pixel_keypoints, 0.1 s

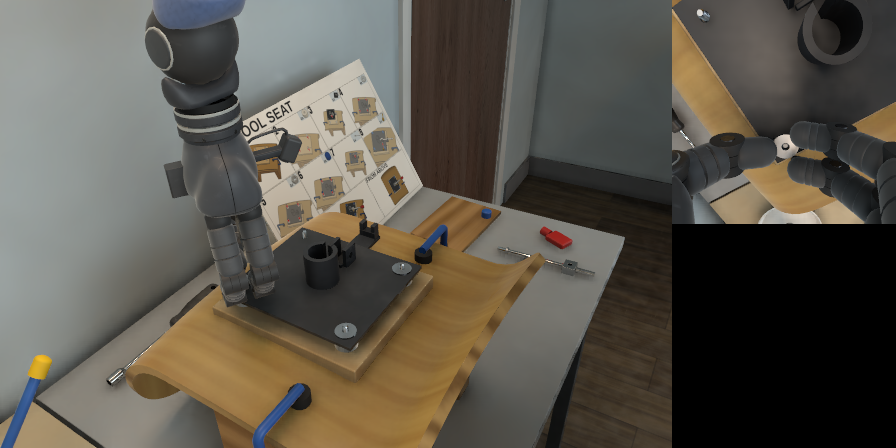R -104 62 635, 7 84 54, 37 48 -79, 8, tips 0 -17 158, 15 14 160, -15 14 160. Base. Camera 625, -7 -84 -54

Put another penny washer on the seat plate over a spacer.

R386444501403578496408593506t500503498i500498499m500498499 B500500500
